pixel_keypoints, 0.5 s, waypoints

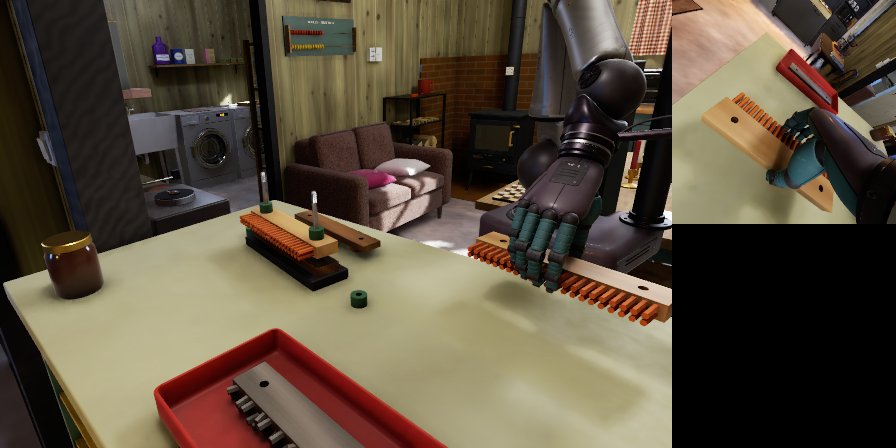R 286 56 540, 4 93 36, -74 27 -62, 64, tips 16 8 124, 21 88 125, 4 86 125, -13 84 122, -28 84 109. Base. Camera 1294, -4 -93 -35

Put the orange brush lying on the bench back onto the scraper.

R659318534664451520637469539t499520498i500489500m500494499r500497500l500500500 B500500500
